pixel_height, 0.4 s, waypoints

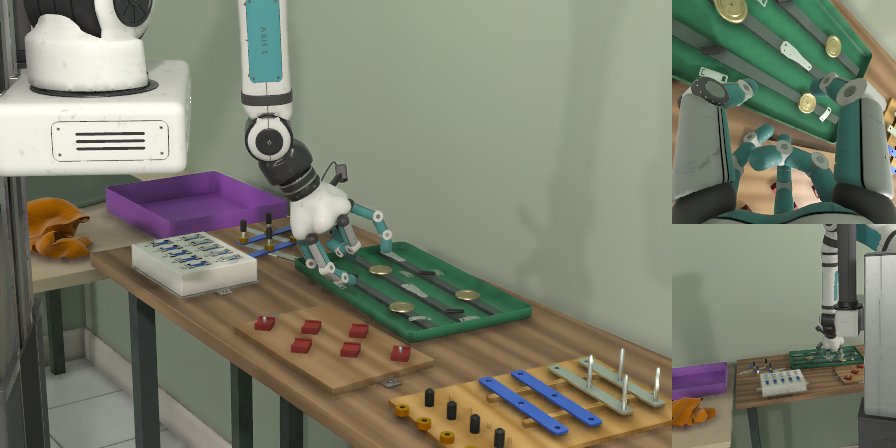R 34 565 1639, 51 85 10, 11 4 -99, 52, tips 0 -60 147, 56 -18 146, -12 -17 94, -13 18 146, -21 -7 146. Camera 634, 0 29 96, 100 -1 0

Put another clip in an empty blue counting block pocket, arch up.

R422296046513524501499t500500500i501500501m500500500r500500500l499500501
